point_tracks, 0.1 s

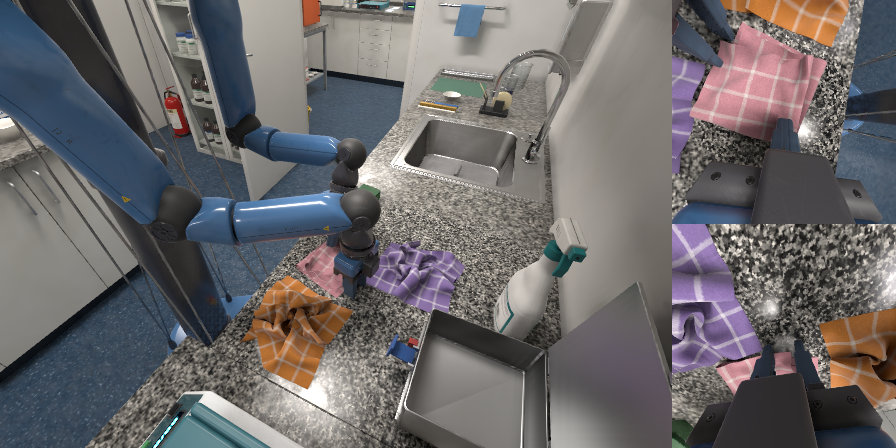R 43 140 698, 1 73 68, -61 54 -58, 30. L -9 44 796, -20 93 31, -89 -30 33, 0. Base. Camera 580, 1 -75 -66
0: (356.2, 248.9, 0.617)
1: (360.4, 277.8, 0.713)
2: (347.6, 292.3, 0.684)
10: (340.8, 195.6, 0.758)
11: (327.9, 238.9, 0.799)
12: (334.8, 241.4, 0.793)
base: (0.000, 0.000, 0.000)

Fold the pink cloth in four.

0: (356.6, 249.5, 0.620)
1: (359.3, 279.7, 0.713)
2: (348.8, 291.7, 0.688)
10: (340.5, 196.1, 0.759)
11: (327.7, 239.4, 0.800)
12: (334.7, 241.9, 0.794)
